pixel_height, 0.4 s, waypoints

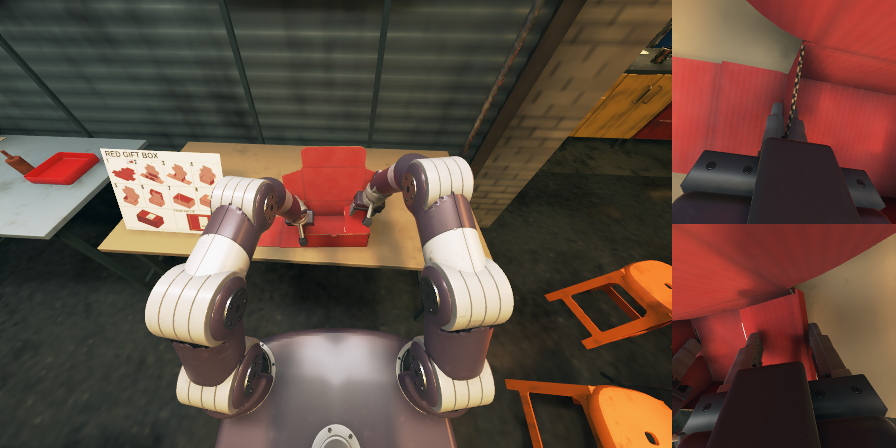R 92 628 552, -19 93 32, 98 20 0, 59. L -124 681 546, 0 88 48, 100 0 1, 6. Base. Head 0 51. Camera 706, 0 78 62, 100 0 0

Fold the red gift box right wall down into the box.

R361217045500500477482 L303222022501500500494 B500500500
